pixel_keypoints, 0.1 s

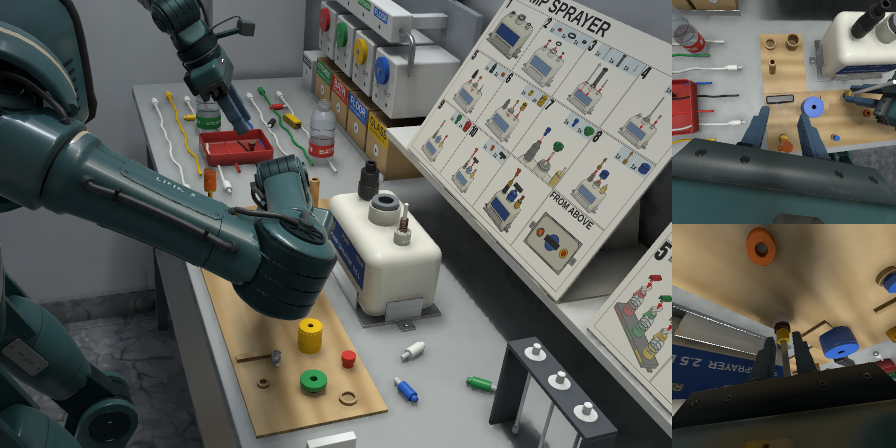R -53 50 1191, 9 52 85, -95 -20 23, 24. L -160 -175 1273, 44 76 48, 5 52 -86, 40. Base. Camera 689, 7 -86 -50

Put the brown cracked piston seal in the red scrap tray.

R455484500475547501457542499
